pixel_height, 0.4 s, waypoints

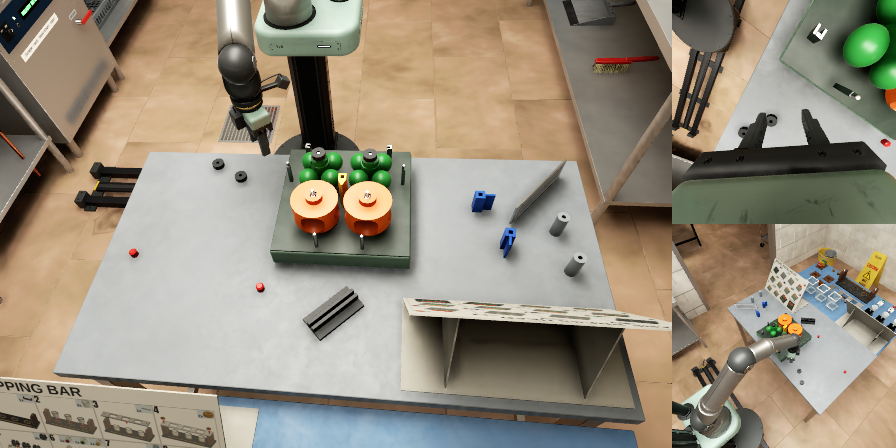R -240 786 793, 0 100 -1, 54 0 -84, 50. Base. Camera 912, -6 82 57, 100 7 0

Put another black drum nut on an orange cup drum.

R228151071501450500500 B500500500
